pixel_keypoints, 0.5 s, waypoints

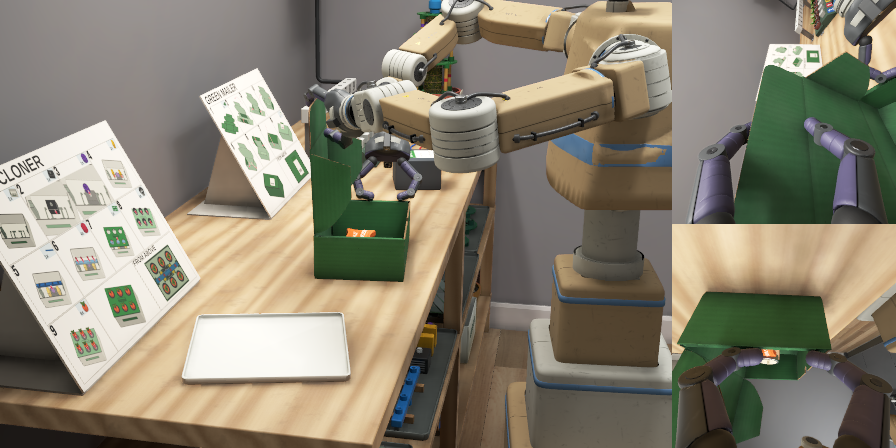R 98 -45 1935, -7 93 -37, 99 3 -11, 44, tips 0 -30 129, 0 31 129. L -28 -194 1778, -40 -3 91, 51 82 26, 48, tips 0 32 146, 0 -32 146. Base. Camera 1409, 0 -96 -29

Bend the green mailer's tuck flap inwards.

R552391502531471503565473503t500499503i500499504 L516348494485379489492320499t500500500i500500500 B500500500
